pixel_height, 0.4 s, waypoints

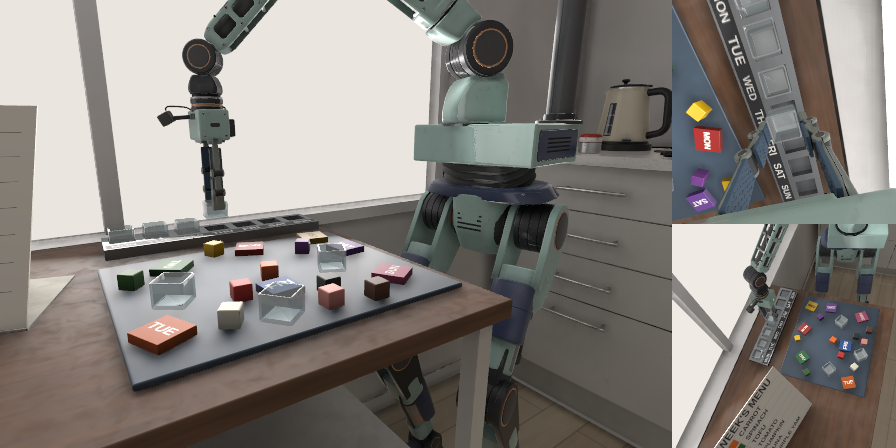R -262 147 871, 1 100 0, -52 0 85, 43. Base. Camera 235, 0 23 97, 100 0 0

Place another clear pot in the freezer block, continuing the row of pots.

R214199083500500501490 B500500500
